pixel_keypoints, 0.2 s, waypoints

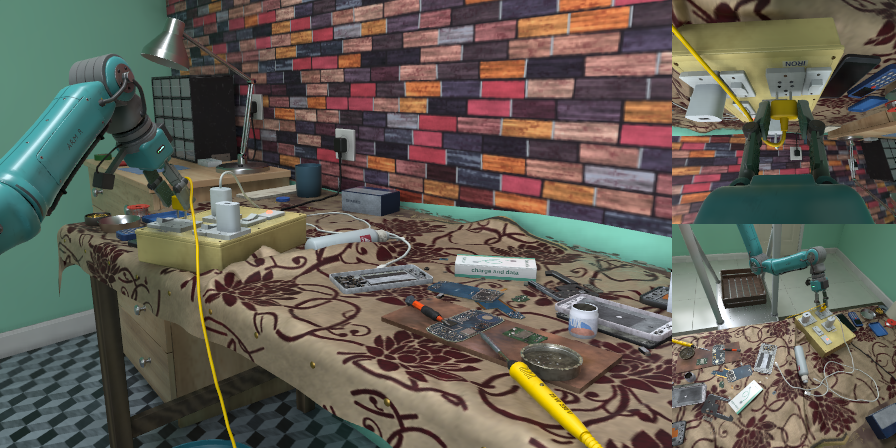R -277 -45 1028, 30 70 65, -86 -11 51, 35. Camera 303, -2 -97 -23

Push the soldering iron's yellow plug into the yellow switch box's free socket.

R306377501345460508337459492
